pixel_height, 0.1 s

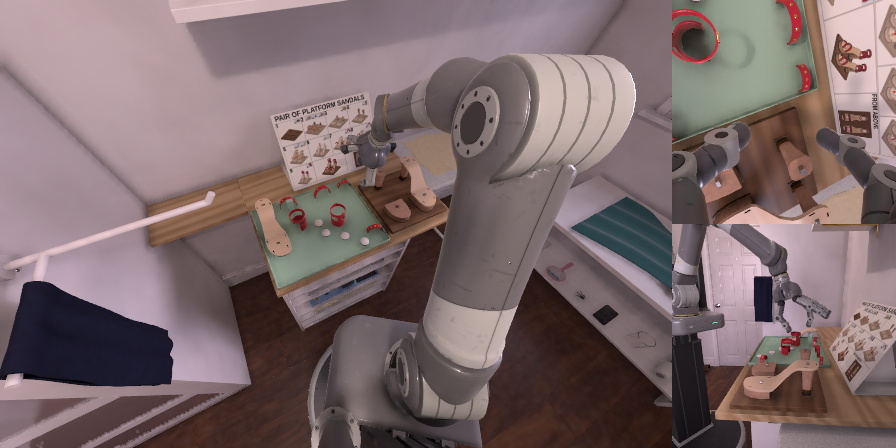R 92 577 632, -15 94 32, -11 -33 94, 65, tips 0 -45 176, 30 124 157, 0 43 178, -30 125 157. Camera 757, 0 82 57, 100 0 0

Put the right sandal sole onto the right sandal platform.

R345176173504464489500t500500500i500500501m500500500r500500500
